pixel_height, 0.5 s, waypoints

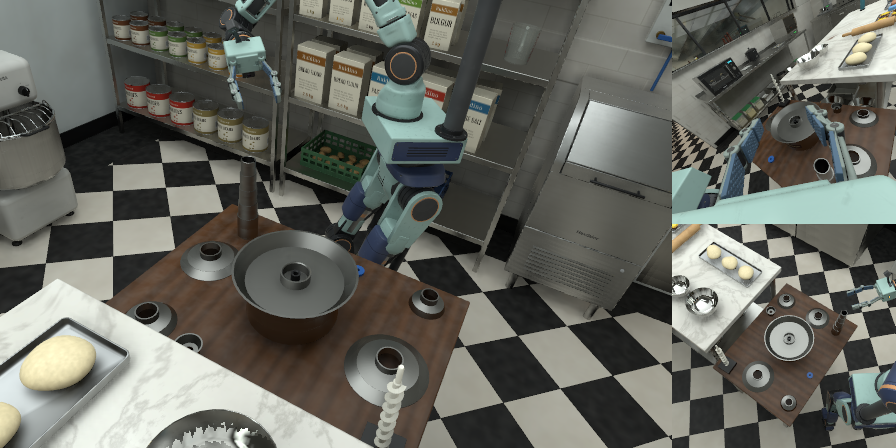R -130 454 1060, 33 31 -89, -94 17 -29, 76. Base. Camera 866, 7 60 79, 99 -12 0

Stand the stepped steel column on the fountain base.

R240084418531529507490
